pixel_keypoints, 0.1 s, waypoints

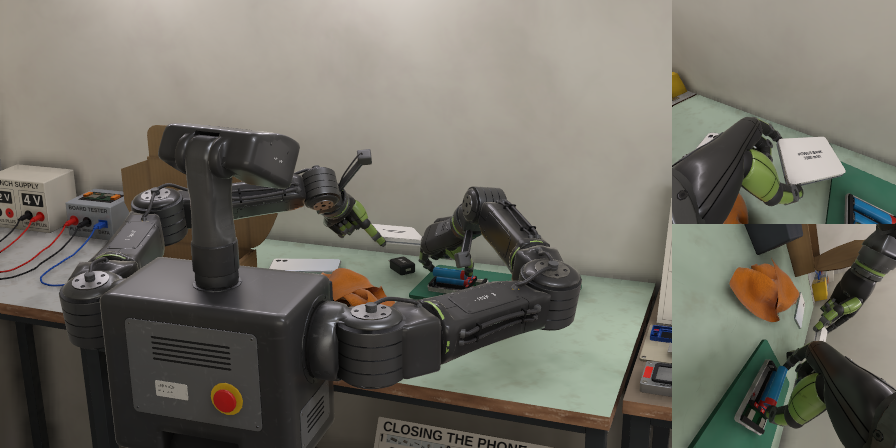R 218 86 2026, 29 59 75, -90 -9 42, 40, tips 15 9 125, 15 84 126, 7 45 62, -10 42 56, -22 42 51. L 74 19 2098, 64 64 42, 30 30 -91, 46, tips 14 -5 124, 15 -88 125, 6 -45 63, -10 -43 56, -22 -42 51. Base. Camera 1607, -3 -94 -33

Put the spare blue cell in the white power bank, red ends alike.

R597521501621577503600573499t501519498i502482498m500499501r500500500l501500500 L498454500541518503532507497t502472497i502525498m500500500r500500500l500500500 B500500500
